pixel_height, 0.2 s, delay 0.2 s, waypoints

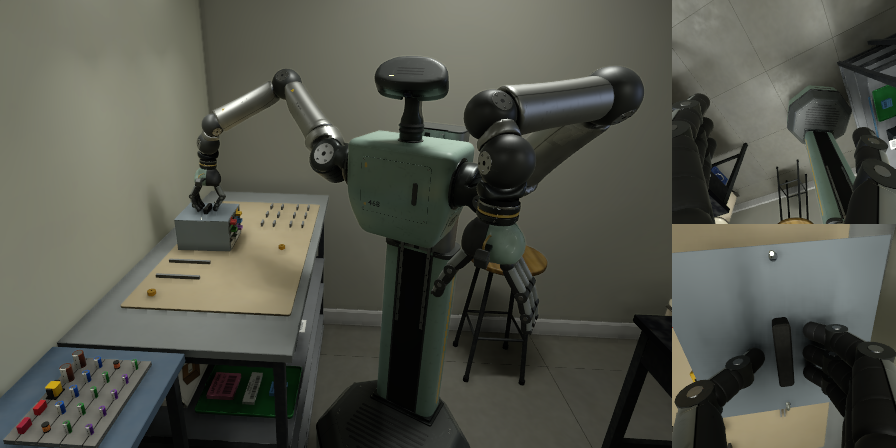R -459 569 1512, -10 100 -1, -99 -10 4, 35, tips 0 -28 145, 23 26 147, 0 25 147, -23 25 147. L 245 388 610, 0 100 0, -83 0 55, 126, tips 0 76 145, 23 -74 147, 0 -74 147, -23 -74 147. Base. Camera 718, 1 39 92, 100 -2 0

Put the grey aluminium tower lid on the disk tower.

R207205149500500499504t500497500i500502500m500502500r500502500 L482301330500500500500 B500500500
